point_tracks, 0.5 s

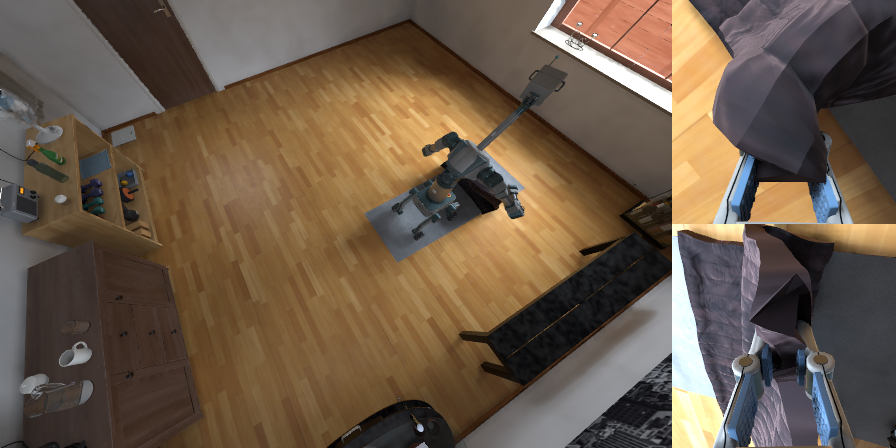R 1580 -249 2146, 26 26 93, -79 61 6, 14. L 1271 -753 2411, 41 28 87, -16 96 -23, 9. Base. Camera 2246, -3 -41 -91
0: (505.5, 192.2, 2.035)
1: (501.4, 196.0, 2.145)
2: (498.4, 198.1, 2.147)
10: (453.5, 146.6, 2.307)
11: (453.0, 154.3, 2.408)
12: (453.1, 151.9, 2.415)
base: (0.000, 0.000, 0.000)

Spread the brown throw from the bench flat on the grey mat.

0: (505.6, 192.1, 2.034)
1: (501.2, 196.1, 2.145)
2: (498.7, 197.9, 2.146)
10: (453.5, 146.5, 2.307)
11: (453.0, 154.1, 2.408)
12: (453.1, 152.0, 2.414)
base: (-0.148, 0.001, 0.000)
